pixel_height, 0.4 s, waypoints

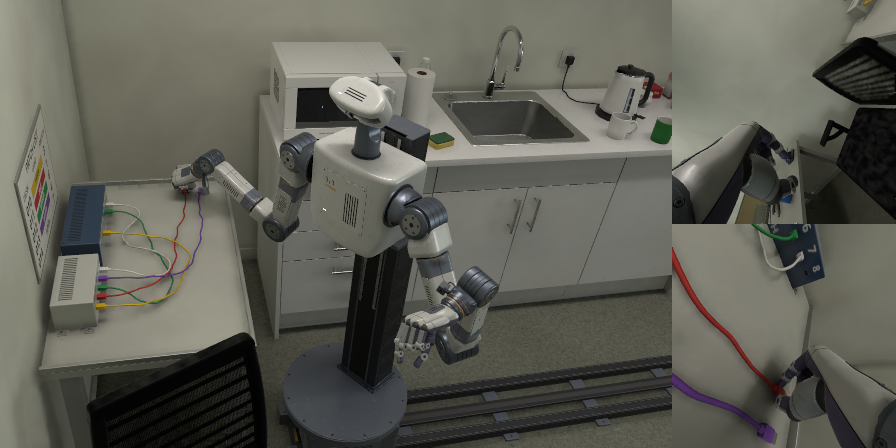R -445 1287 1984, -5 86 51, -100 0 -9, 1, tips 14 35 124, 17 58 126, 7 44 65, -10 41 58, -21 40 52. L 245 1027 972, -23 78 -57, 91 39 16, 15, tips 15 -26 124, 15 -69 125, 6 -44 74, -10 -41 66, -22 -39 59. Base. Camera 1303, 5 57 82, 100 -8 0

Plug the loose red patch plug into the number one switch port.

R184188022500499500499t505525490i503475489m500501498r500501498l500501499 Lt500500500i500500500m500500500r500500500l501500500 B500500500
